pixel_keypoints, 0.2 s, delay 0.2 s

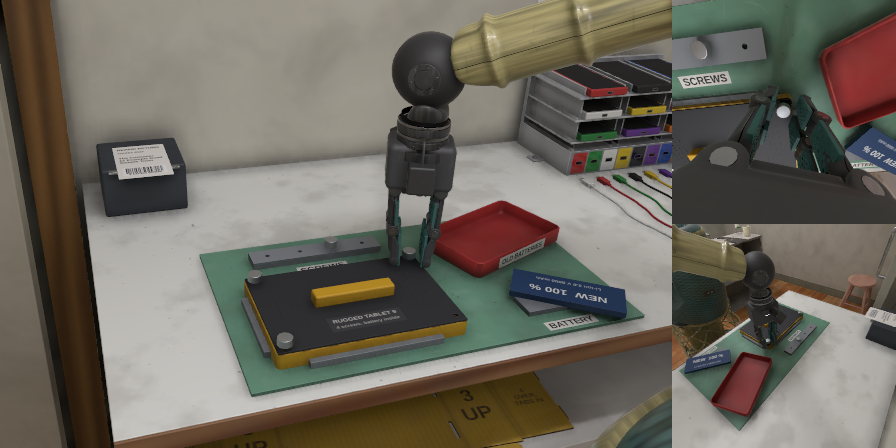R 97 27 943, -5 88 47, 100 7 -3, 26. Camera 513, 5 -88 -47

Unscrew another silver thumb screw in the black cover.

R582402499561519516585541483
